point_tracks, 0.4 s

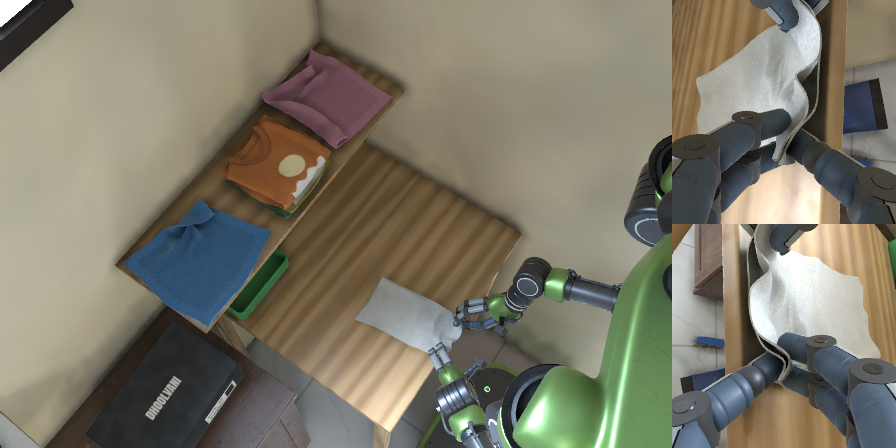R 312 241 1715, -80 32 51, -57 -67 -48, 0, tips 0 -7 145, 12 5 147, -12 4 147. L 254 314 1681, -19 -47 86, 57 66 48, 0, tips 0 7 146, 12 -4 147, -12 -4 146. Base. Camera 2493, -4 -44 -90
0: (504.1, 307.1, 1.654)
1: (461.6, 321.9, 1.720)
2: (457.7, 317.1, 1.710)
3: (0.000, -0.007, 0.145)
4: (0.012, 0.005, 0.147)
5: (-0.012, 0.004, 0.147)
10: (455.6, 384.1, 1.578)
11: (440.9, 353.6, 1.686)
12: (436.9, 348.9, 1.677)
13: (0.000, 0.007, 0.146)
14: (0.012, -0.004, 0.147)
15: (-0.012, -0.004, 0.146)
base: (0.000, 0.000, 0.000)

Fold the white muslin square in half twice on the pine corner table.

0: (496.4, 299.2, 1.643)
1: (455.0, 315.7, 1.710)
2: (450.8, 310.8, 1.701)
3: (0.000, 0.025, 0.124)
4: (0.012, -0.021, 0.132)
5: (-0.012, -0.021, 0.132)
10: (447.8, 377.0, 1.566)
11: (434.8, 348.1, 1.677)
12: (430.4, 343.2, 1.668)
13: (0.000, -0.025, 0.125)
14: (0.012, 0.022, 0.131)
15: (-0.012, 0.019, 0.132)
